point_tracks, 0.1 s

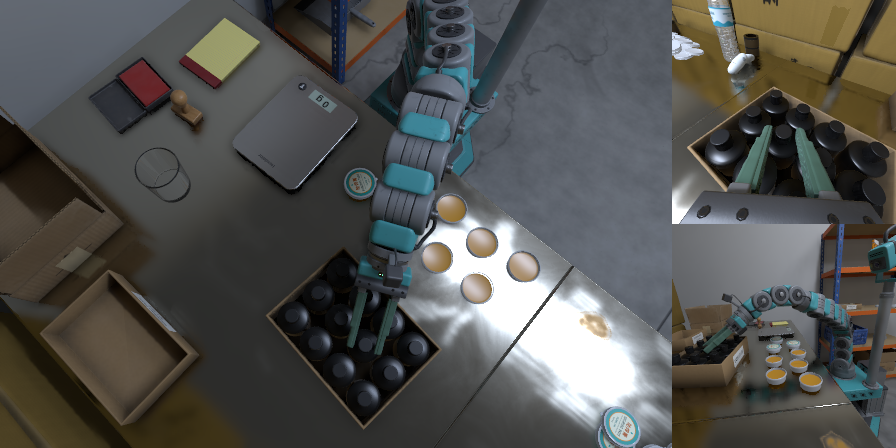R 48 192 747, -22 94 27, -97 -24 7, 34. Camera 1653, 1 -30 -95
0: (382.5, 274.2, 0.714)
1: (380.6, 345.5, 0.745)
2: (348.4, 336.9, 0.749)

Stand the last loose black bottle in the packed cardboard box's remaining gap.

0: (382.9, 274.1, 0.709)
1: (380.9, 345.8, 0.740)
2: (348.6, 337.1, 0.744)
